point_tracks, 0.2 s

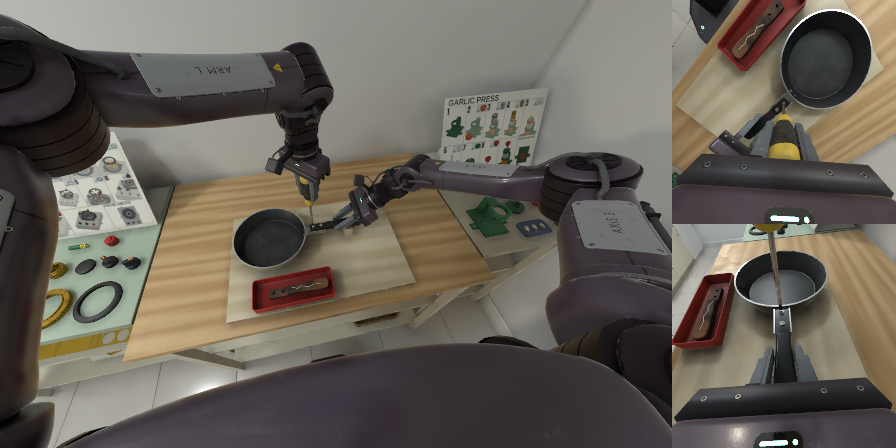R 7 -5 703, -75 50 42, -20 -79 58, 28. L -71 -80 575, -1 60 80, -81 -47 35, 29. Base. Camera 632, 0 -60 -80
0: (368.4, 200.4, 0.653)
1: (338.8, 227.4, 0.689)
2: (335.6, 215.4, 0.718)
10: (302.3, 152.2, 0.479)
11: (300.3, 188.0, 0.584)
12: (314.9, 196.0, 0.567)
base: (0.000, 0.000, 0.000)

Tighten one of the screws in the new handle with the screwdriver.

0: (368.3, 200.7, 0.653)
1: (337.8, 224.0, 0.698)
2: (336.5, 219.0, 0.710)
10: (302.3, 152.4, 0.480)
11: (303.7, 191.6, 0.577)
12: (311.3, 192.7, 0.575)
